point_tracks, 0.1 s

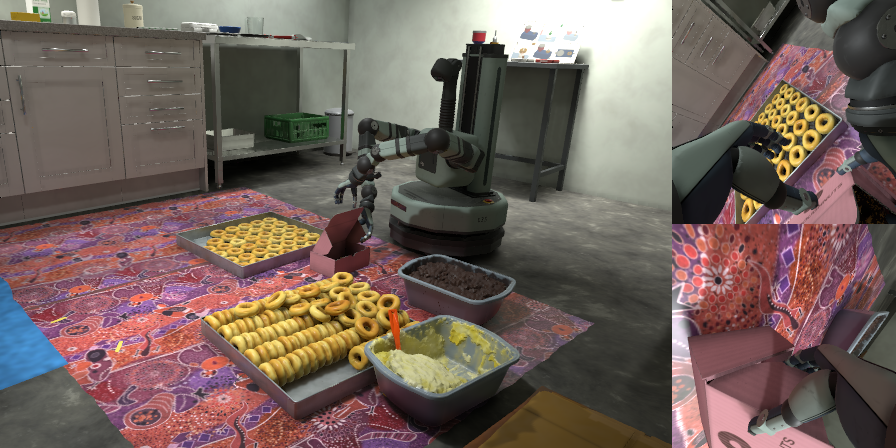R 83 44 2153, -72 63 -28, 69 62 -37, 65, tips 13 0 106, 18 79 106, 3 76 105, -10 80 102. L 45 -85 2117, -4 95 32, 72 25 -64, 64, tips 12 -1 105, 18 -77 106, 3 -77 105, -11 -78 102. Base. Camera 834, 4 -95 -31
0: (375.3, 215.5, 2.187)
1: (347.8, 227.2, 2.169)
2: (362.3, 240.3, 2.138)
3: (0.013, 0.000, 0.106)
4: (0.018, 0.079, 0.106)
5: (0.003, 0.076, 0.105)
6: (-0.010, 0.080, 0.102)
10: (347.6, 173.4, 2.078)
11: (353.8, 204.5, 2.090)
12: (338.7, 199.9, 2.144)
13: (0.012, -0.001, 0.105)
14: (0.018, -0.077, 0.106)
15: (0.003, -0.077, 0.105)
16: (-0.011, -0.078, 0.102)
base: (0.000, 0.000, 0.000)

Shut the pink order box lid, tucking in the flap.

0: (375.3, 215.5, 2.187)
1: (349.0, 228.4, 2.166)
2: (361.0, 239.2, 2.141)
3: (0.012, 0.007, 0.107)
4: (0.018, 0.073, 0.107)
6: (-0.010, 0.079, 0.102)
10: (349.2, 174.7, 2.074)
11: (355.4, 205.9, 2.085)
12: (340.2, 201.3, 2.139)
base: (0.000, 0.000, -0.001)
